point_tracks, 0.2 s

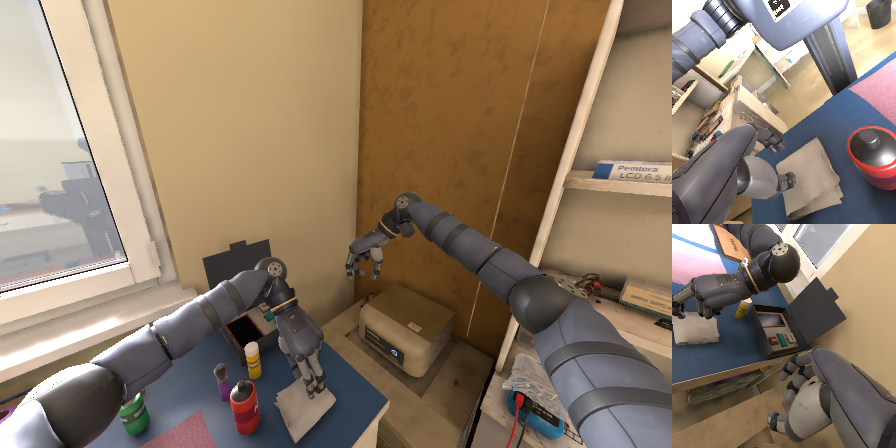R 75 141 620, 0 94 33, -99 -4 11, 28, tips 15 20 124, 21 78 125, 5 48 120, -10 38 59, -21 37 54. L -76 319 473, 5 96 28, -69 -17 71, 38, tips 15 -39 125, 21 -92 125, 4 -93 125, -10 -38 58, -21 -38 54. Base. Camera 1307, 0 -95 -33
0: (364.1, 233.6, 0.580)
1: (371.0, 274.5, 0.617)
2: (353.5, 273.4, 0.622)
3: (0.015, 0.020, 0.124)
4: (0.021, 0.078, 0.125)
5: (0.005, 0.048, 0.120)
6: (-0.010, 0.038, 0.059)
7: (-0.021, 0.037, 0.054)
10: (293.2, 326.9, 0.439)
11: (291.4, 365.5, 0.493)
12: (307.2, 383.4, 0.452)
13: (0.015, -0.039, 0.125)
14: (0.021, -0.092, 0.125)
15: (0.004, -0.093, 0.125)
16: (-0.010, -0.038, 0.058)
17: (-0.021, -0.038, 0.054)
base: (0.000, 0.000, 0.000)

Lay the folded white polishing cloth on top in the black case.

0: (364.0, 233.8, 0.580)
1: (370.9, 274.6, 0.617)
2: (353.5, 273.5, 0.622)
3: (0.015, 0.020, 0.125)
7: (-0.021, 0.038, 0.054)
10: (305.4, 339.2, 0.412)
11: (299.0, 374.2, 0.473)
12: (316.4, 395.6, 0.433)
13: (0.015, -0.039, 0.124)
16: (-0.010, -0.038, 0.059)
